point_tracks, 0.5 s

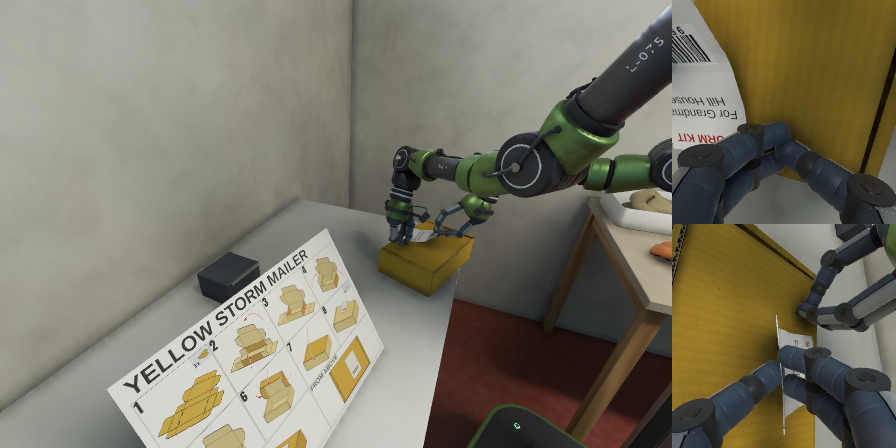R 304 17 926, -79 53 30, -57 -82 -4, 0, tips 0 -8 145, 12 5 146, -12 4 147. L 194 48 930, 19 75 64, -66 58 -48, 0, tips 0 3 144, 12 -4 146, -12 -5 146. Base. Camera 582, 0 -88 -48
0: (476.6, 206.3, 0.890)
1: (440.6, 231.6, 0.926)
2: (436.8, 226.0, 0.925)
3: (0.000, -0.008, 0.145)
4: (0.012, 0.005, 0.146)
5: (-0.012, 0.004, 0.147)
10: (398.2, 207.6, 0.854)
11: (398.9, 241.4, 0.925)
12: (402.7, 237.3, 0.935)
13: (0.000, 0.003, 0.144)
14: (0.012, -0.004, 0.146)
15: (-0.012, -0.005, 0.146)
base: (0.000, 0.000, 0.000)

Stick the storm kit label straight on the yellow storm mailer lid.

0: (465.5, 192.9, 0.894)
1: (435.5, 224.3, 0.927)
2: (430.6, 219.4, 0.929)
3: (0.000, 0.000, 0.142)
4: (0.012, -0.005, 0.142)
5: (-0.012, -0.004, 0.143)
10: (398.3, 208.8, 0.855)
11: (398.9, 242.5, 0.926)
12: (402.7, 238.3, 0.936)
13: (0.000, -0.006, 0.139)
14: (0.012, 0.006, 0.142)
15: (-0.012, 0.005, 0.142)
